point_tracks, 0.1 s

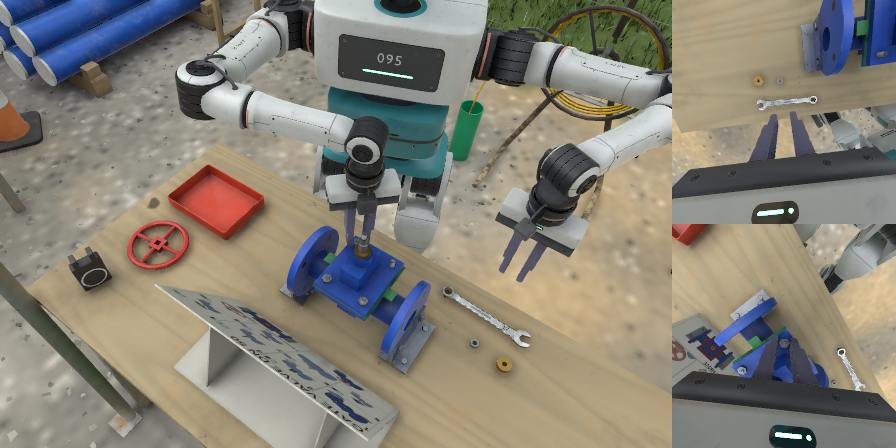R 44 27 992, -3 63 78, 98 -13 14, 23. L 331 84 906, -3 63 78, -81 -47 35, 23. Base. Camera 962, 3 -63 -78
0: (360.8, 196.5, 0.899)
1: (346.4, 237.5, 0.989)
2: (367.0, 234.7, 0.995)
10: (535.2, 228.4, 0.813)
11: (502.1, 262.6, 0.913)
12: (523.8, 274.1, 0.898)
base: (0.000, 0.000, 0.000)

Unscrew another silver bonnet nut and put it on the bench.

0: (361.0, 196.3, 0.899)
1: (346.8, 233.0, 0.996)
2: (367.0, 238.7, 0.988)
10: (535.1, 228.5, 0.812)
11: (502.0, 262.7, 0.913)
12: (523.7, 274.2, 0.898)
